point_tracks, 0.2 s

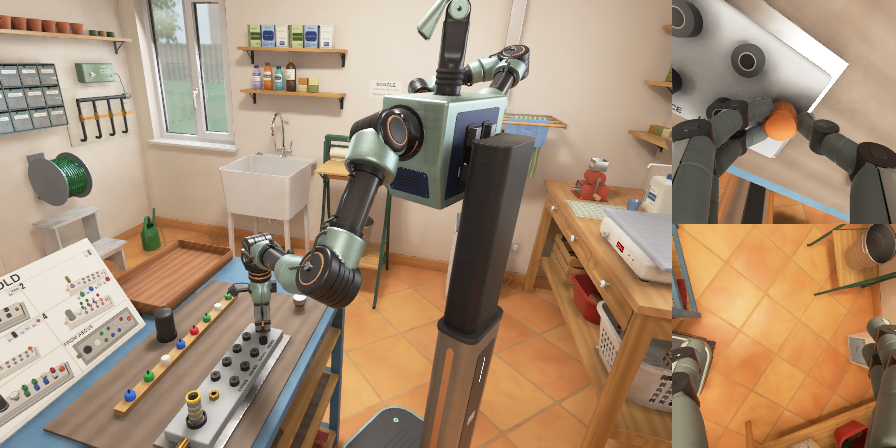R 242 -310 1520, -22 67 71, 39 -60 69, 126, tips 0 -75 146, 12 74 147, -12 74 147. L -205 277 1071, -4 92 39, -22 -39 89, 18, tips 0 17 144, 12 -16 146, -12 -19 146. Base. Camera 745, 3 -92 -39
0: (406.9, 118.2, 1.435)
1: (390.8, 153.3, 1.469)
2: (401.2, 136.2, 1.571)
3: (0.000, -0.075, 0.146)
4: (0.012, 0.074, 0.147)
5: (-0.012, 0.074, 0.147)
10: (259.6, 285.6, 1.024)
11: (261.1, 318.1, 1.088)
12: (261.8, 326.7, 1.054)
13: (0.000, 0.017, 0.144)
14: (0.012, -0.016, 0.146)
15: (-0.012, -0.019, 0.146)
base: (0.000, 0.000, 0.000)

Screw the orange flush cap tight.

0: (407.0, 118.2, 1.435)
1: (390.9, 153.3, 1.470)
2: (401.3, 136.2, 1.571)
10: (259.8, 285.4, 1.024)
11: (263.3, 319.6, 1.082)
12: (260.1, 324.8, 1.061)
13: (0.000, 0.006, 0.140)
14: (0.012, -0.006, 0.143)
15: (-0.012, -0.008, 0.143)
